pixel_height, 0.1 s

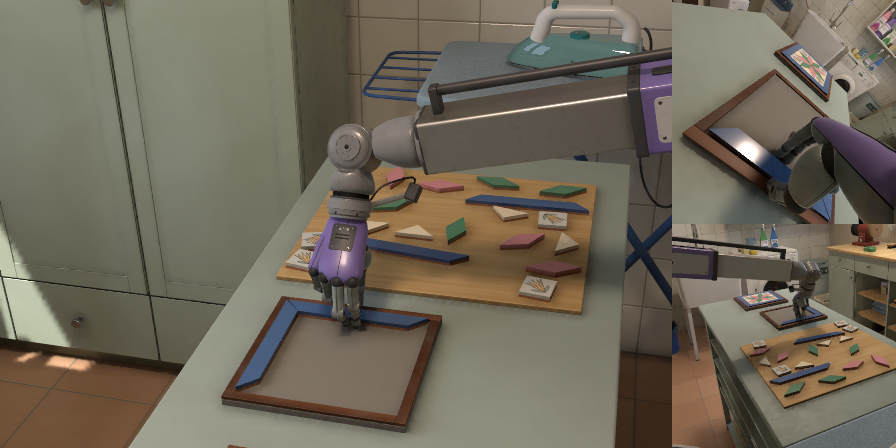R -8 786 1183, 3 99 12, -29 12 -95, 29, tips 15 25 122, 24 69 123, 7 69 123, -8 29 68, -17 31 60. Base. Camera 814, -2 48 88, 100 4 0

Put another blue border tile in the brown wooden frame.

R353308028500500500501t500500500i500501500m499501500r499502506l500500506 B500500500
